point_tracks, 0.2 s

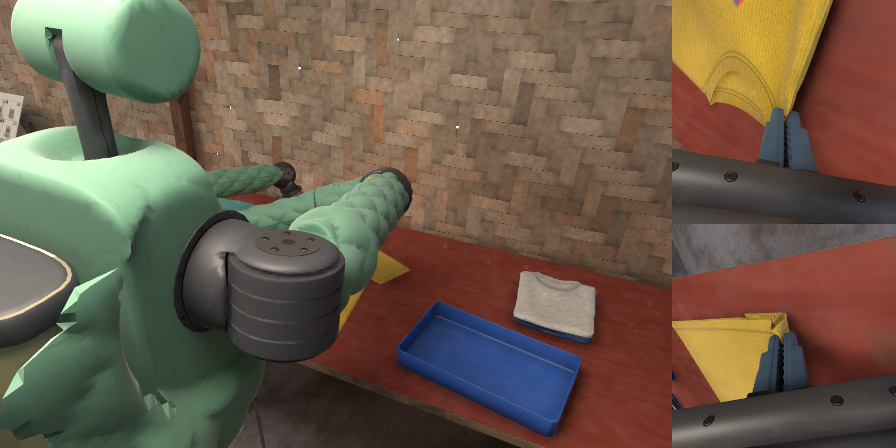R -250 214 1328, 45 85 26, -80 26 54, 3. L -78 18 1677, 46 85 26, -80 27 54, 4. Base. Camera 1644, 0 -87 -49
0: (217.5, 265.9, 1.297)
1: (243.9, 302.7, 1.322)
2: (237.8, 304.2, 1.334)
10: (294.5, 197.6, 1.645)
11: (309.0, 229.3, 1.683)
12: (314.4, 227.5, 1.670)
base: (0.000, 0.000, 0.000)

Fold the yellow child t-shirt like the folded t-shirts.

0: (217.2, 265.2, 1.296)
1: (246.1, 301.3, 1.316)
2: (235.0, 304.1, 1.339)
10: (294.2, 197.0, 1.645)
11: (307.1, 229.3, 1.686)
12: (315.9, 226.3, 1.666)
base: (0.000, 0.000, -0.001)
